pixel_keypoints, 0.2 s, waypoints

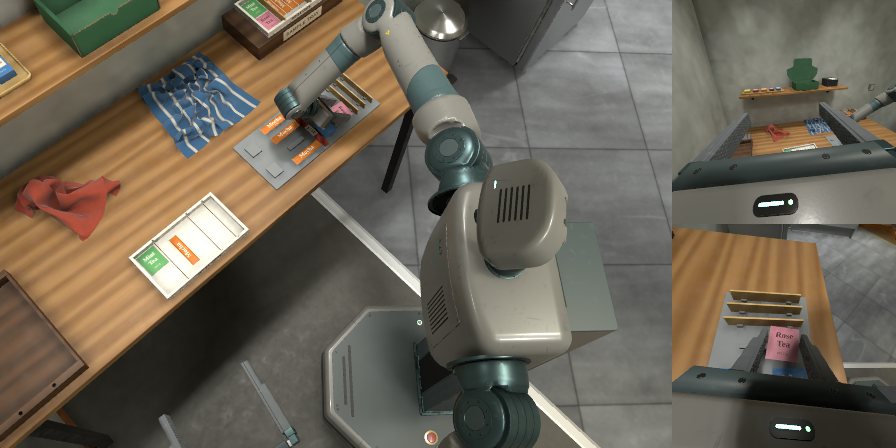R 9 -345 1755, 50 -10 86, 62 74 -27, 59. L -190 257 866, -55 -75 36, 83 -53 18, 128. Base. Camera 1496, 8 -40 -91

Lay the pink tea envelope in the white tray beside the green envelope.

R480321492494315492509338493 L412860500415714500329799499 B500500500
